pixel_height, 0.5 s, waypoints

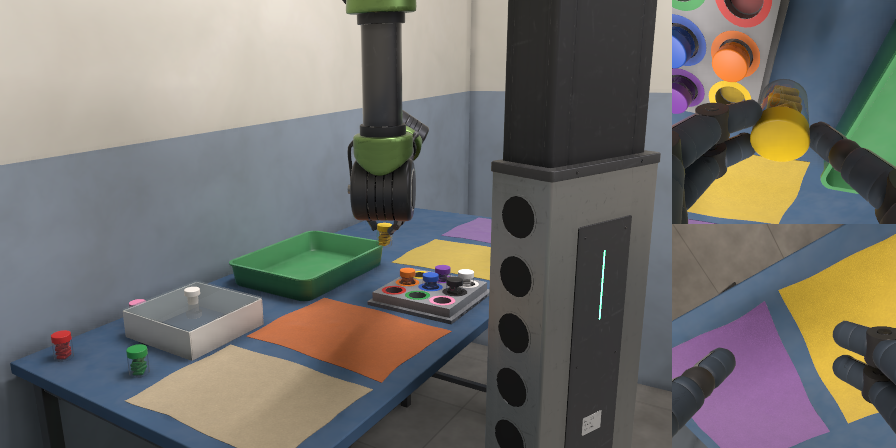R 540 326 1669, -1 100 0, -85 -1 -52, 60, tips 0 -39 145, 12 38 146, -12 38 146. L 96 390 1449, 8 98 19, -90 -1 44, 28, tips 0 22 145, 12 -22 146, -12 -24 146. Base. Camera 555, -1 26 97, 100 3 0

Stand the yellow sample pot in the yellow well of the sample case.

R548173228500500500501t500500499i500500500m500500500 L415234129500519499486t500490497i500508498m500508498 B500500500
